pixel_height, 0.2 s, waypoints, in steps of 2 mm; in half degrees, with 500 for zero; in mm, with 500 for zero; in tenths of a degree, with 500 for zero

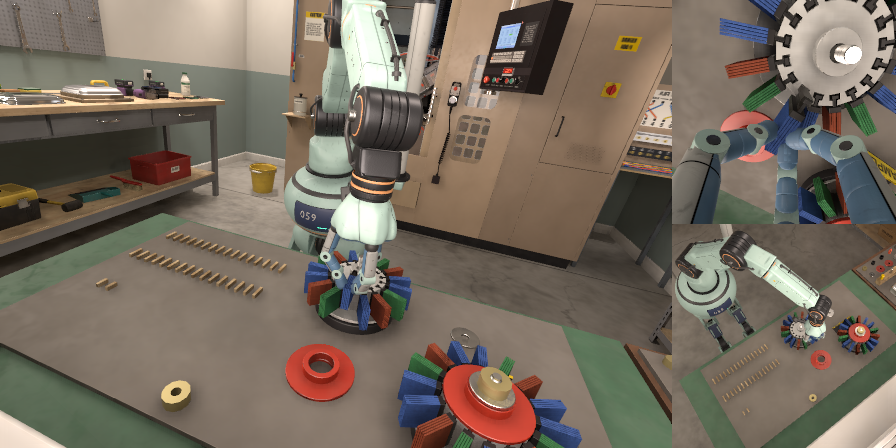R 59 294 446, -3 100 2, 97 4 -24, 5, tips 0 -14 146, 4 8 144, -6 7 144. Base. Camera 1208, 5 40 92, 99 -11 0

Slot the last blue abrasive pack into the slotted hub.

R349289450500508500525t500532479i471479471m528480472
